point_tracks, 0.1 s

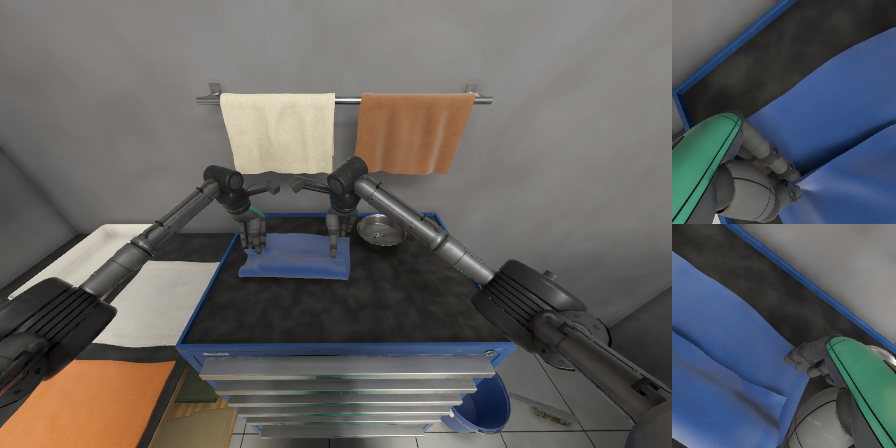R -7 49 593, -7 92 38, 0 -38 93, 96, tips 15 -13 123, 21 106 124, 4 107 125, -12 107 122, -28 101 104. L -215 67 634, 7 97 22, -1 22 -97, 0, tips 15 -38 125, 21 -49 125, 5 -48 125, -12 -47 122, -28 -49 110. Base. Head 0 36. Camera 577, 0 -79 -61
0: (335.7, 197.6, 0.547)
1: (332.4, 252.4, 0.539)
2: (332.7, 232.3, 0.646)
3: (0.015, -0.013, 0.123)
4: (0.021, 0.106, 0.124)
5: (0.004, 0.107, 0.125)
6: (-0.012, 0.107, 0.122)
7: (-0.028, 0.101, 0.104)
10: (252.5, 204.5, 0.608)
11: (257.8, 247.7, 0.625)
12: (260.2, 245.4, 0.644)
13: (0.015, -0.038, 0.125)
14: (0.021, -0.049, 0.125)
15: (0.005, -0.048, 0.125)
16: (-0.012, -0.047, 0.122)
17: (-0.028, -0.049, 0.110)
base: (0.000, 0.000, 0.000)
head: (-0.001, 0.629)

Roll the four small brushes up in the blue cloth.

0: (332.1, 199.9, 0.532)
1: (328.3, 255.8, 0.533)
2: (327.4, 232.2, 0.637)
3: (0.015, -0.012, 0.123)
7: (-0.028, 0.104, 0.102)
10: (252.6, 205.0, 0.608)
11: (257.8, 248.1, 0.625)
12: (260.3, 245.8, 0.645)
13: (0.017, -0.061, 0.115)
14: (0.020, -0.036, 0.120)
15: (0.005, -0.042, 0.122)
17: (-0.028, -0.048, 0.110)
head: (-0.003, 0.629)
